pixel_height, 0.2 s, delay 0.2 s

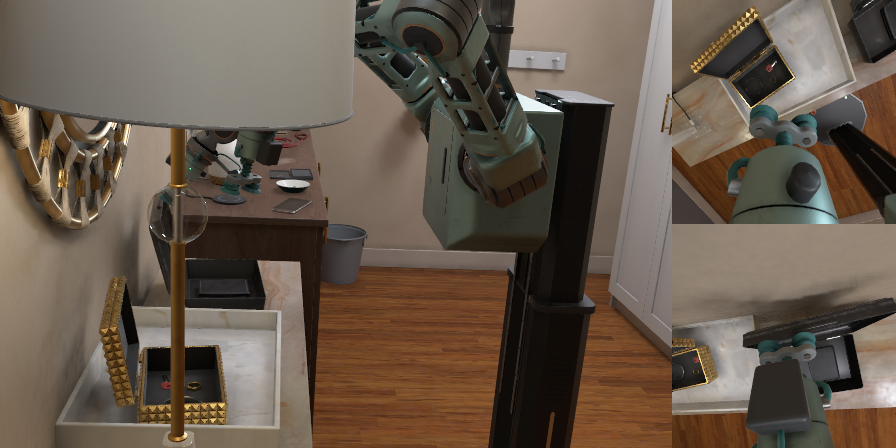R -325 415 1582, -57 81 -10, -16 1 99, 40. L -136 307 1241, -23 97 4, 61 11 79, 40. Camera 659, 2 27 96, 100 -6 0

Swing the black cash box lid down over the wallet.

R149201235 L235194346494511500500
